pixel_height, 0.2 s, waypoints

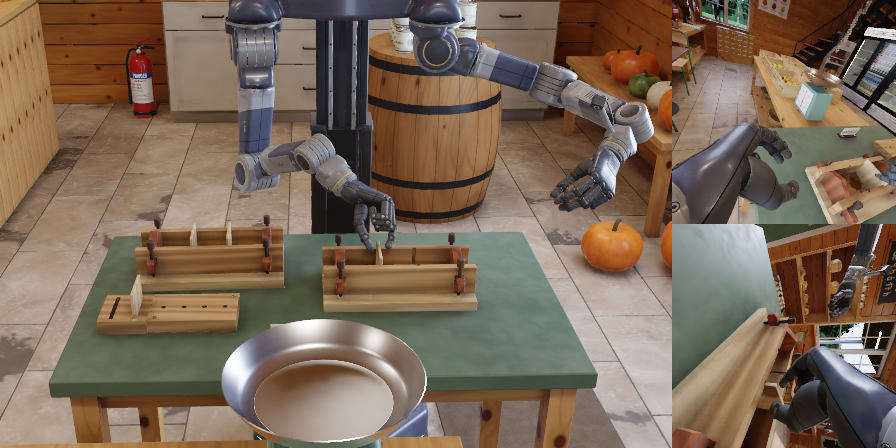R 93 793 1557, 11 74 -67, 99 -8 7, 11, tips 15 28 124, 16 65 125, 7 43 70, -10 40 61, -22 41 54. L 454 683 1550, -78 62 -2, -3 -1 100, 31, tips 15 -24 125, 24 -69 125, 6 -70 125, -10 -40 66, -21 -40 59. Base. Camera 895, 0 43 90, 100 0 0

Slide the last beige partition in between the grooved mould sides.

R376232124500500501501t500499500i500501500m500500503r500500502l500500501 L559196211500500500501t500500500i500500500m501499500r500500500l500500500 B500500500
